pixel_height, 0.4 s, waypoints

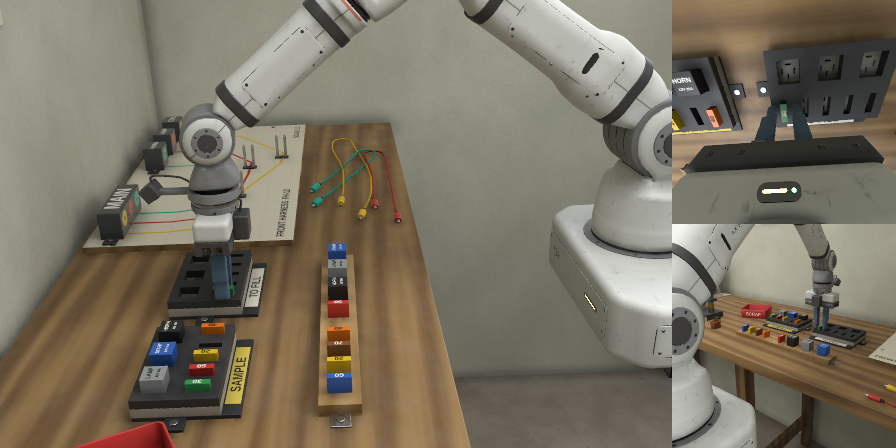R -181 514 955, -1 100 0, -1 0 100, 22. Camera 558, -2 41 91, 100 4 0

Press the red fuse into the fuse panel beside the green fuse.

R223278054500499500500
